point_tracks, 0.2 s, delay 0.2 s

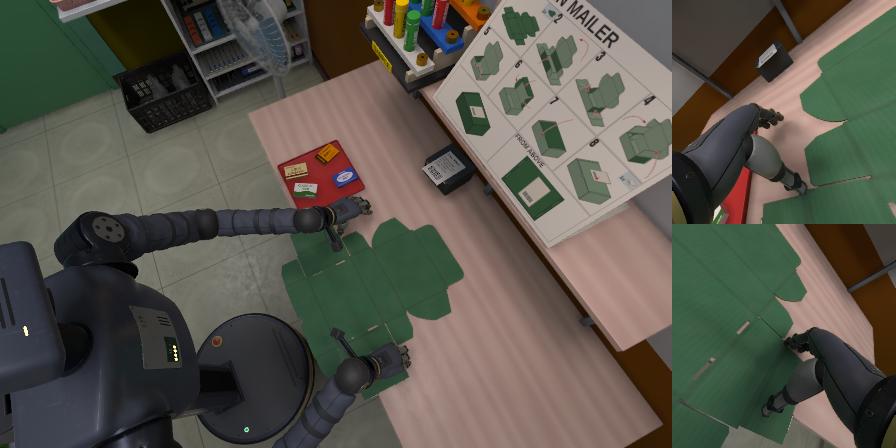R 124 374 981, 2 52 86, 87 -44 24, 96, tips 15 -12 123, 21 104 125, 4 107 125, -13 107 122, -28 104 102. L 60 -7 1150, 23 29 93, -79 62 0, 96, tips 15 14 122, 21 -106 124, 4 -106 125, -13 -107 122, -28 -104 102. Base. Camera 1926, -7 -40 -91
0: (384.6, 350.7, 0.878)
1: (362.3, 371.5, 0.967)
2: (397.9, 349.0, 0.995)
3: (0.015, -0.012, 0.123)
4: (0.021, 0.104, 0.125)
5: (0.004, 0.107, 0.125)
6: (-0.013, 0.107, 0.122)
7: (-0.028, 0.104, 0.102)
10: (346.2, 208.7, 1.039)
11: (339.4, 232.0, 1.150)
12: (368.0, 209.6, 1.150)
13: (0.015, 0.014, 0.122)
14: (0.021, -0.106, 0.124)
15: (0.004, -0.106, 0.125)
16: (-0.013, -0.107, 0.122)
17: (-0.028, -0.104, 0.102)
base: (0.000, 0.000, 0.000)

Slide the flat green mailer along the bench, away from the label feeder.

0: (401.5, 357.1, 0.832)
1: (378.2, 373.1, 0.931)
2: (414.5, 347.9, 0.951)
4: (0.021, 0.107, 0.124)
5: (0.004, 0.106, 0.125)
10: (340.4, 223.0, 0.999)
11: (329.8, 245.7, 1.108)
12: (364.8, 231.8, 1.105)
13: (0.015, 0.013, 0.123)
